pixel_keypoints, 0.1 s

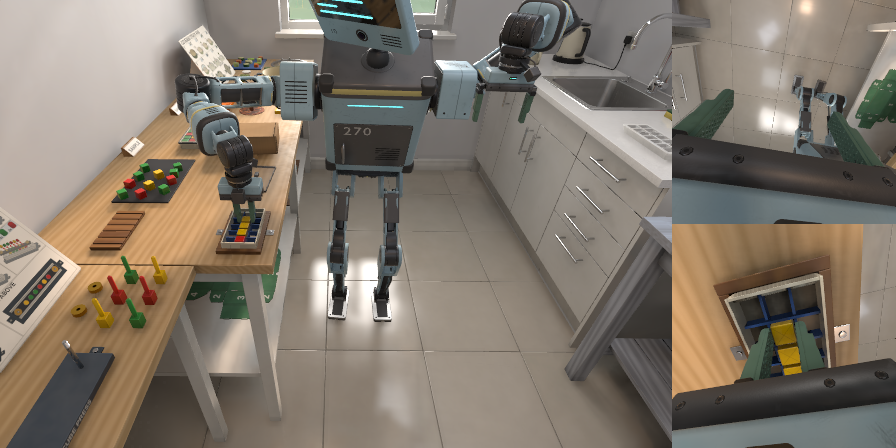R -257 -19 1087, -1 78 62, 100 2 0, 27. L 430 -283 1005, -1 80 60, -100 -4 5, 110. Base. Camera 675, 1 -80 -60

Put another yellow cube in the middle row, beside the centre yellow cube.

R404435500400488500419489500 L673269500 B500500500
